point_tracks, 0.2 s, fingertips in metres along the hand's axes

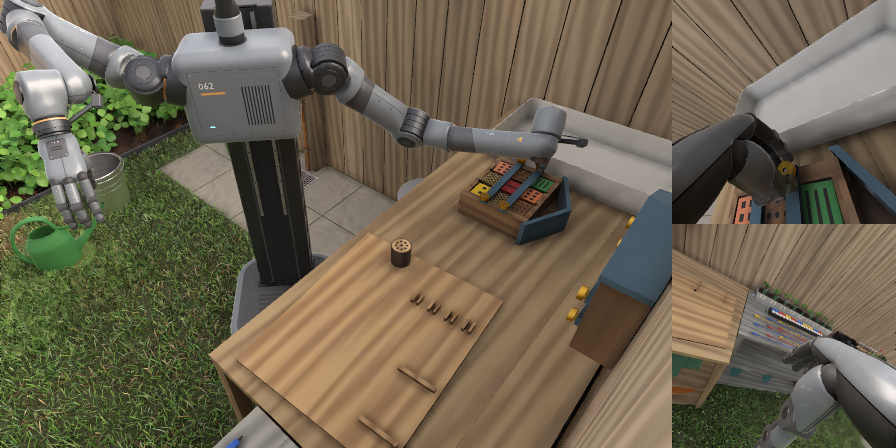R -487 -47 954, 6 73 68, 37 62 -69, 96, tips 17 -13 122, 29 106 123, 6 107 125, -18 107 121. L 591 -169 1375, 5 73 68, -39 64 -66, 16, tips 17 -31 123, 25 -63 125, 6 -64 124, -13 -40 62. Base. Camera 946, -5 -73 -68
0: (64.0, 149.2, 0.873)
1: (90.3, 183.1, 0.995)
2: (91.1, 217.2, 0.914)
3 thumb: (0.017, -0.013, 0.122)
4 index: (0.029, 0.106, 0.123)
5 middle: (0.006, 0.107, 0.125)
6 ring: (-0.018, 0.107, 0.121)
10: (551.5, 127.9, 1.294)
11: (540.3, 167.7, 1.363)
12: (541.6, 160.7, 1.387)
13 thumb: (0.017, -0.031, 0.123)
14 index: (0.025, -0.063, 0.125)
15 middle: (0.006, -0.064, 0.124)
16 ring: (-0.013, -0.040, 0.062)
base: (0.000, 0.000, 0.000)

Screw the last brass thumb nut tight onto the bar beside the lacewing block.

0: (64.2, 149.2, 0.873)
1: (90.6, 183.1, 0.995)
2: (91.4, 217.2, 0.914)
10: (551.0, 128.5, 1.294)
11: (538.6, 166.4, 1.370)
12: (542.6, 163.4, 1.379)
13 thumb: (0.019, -0.055, 0.114)
14 index: (0.024, -0.049, 0.120)
15 middle: (0.006, -0.052, 0.119)
16 ring: (-0.013, -0.040, 0.059)
